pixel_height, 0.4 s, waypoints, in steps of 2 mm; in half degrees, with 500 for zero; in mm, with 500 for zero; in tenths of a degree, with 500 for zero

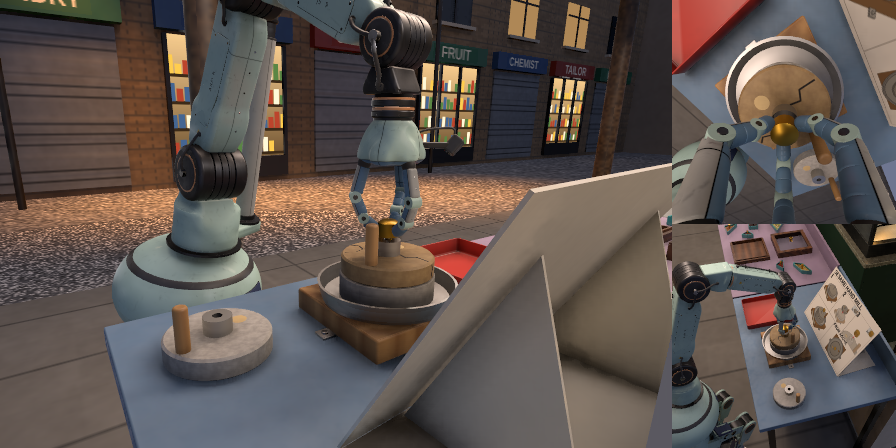R 79 148 596, 0 100 0, -48 0 -88, 27, tips 0 -21 146, 18 12 146, -19 10 146. Base. Camera 1118, 0 24 97, 100 -1 0

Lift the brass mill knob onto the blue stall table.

R388222485500407500485t500512495i486490492m517491491 B500500500
